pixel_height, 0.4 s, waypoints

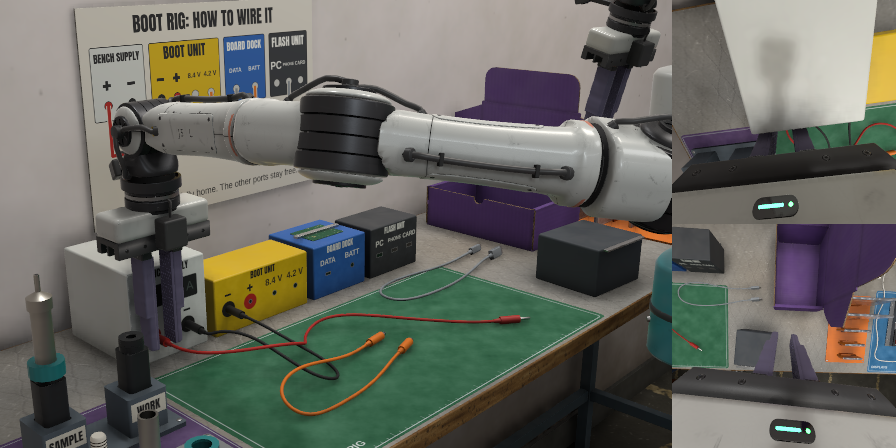R 413 267 1366, -16 97 19, 77 0 64, 23. L -216 442 974, 0 100 0, 70 0 72, 22. Base. Camera 485, 0 29 96, 100 1 0

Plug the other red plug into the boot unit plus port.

R594129218 L162324058500500500501
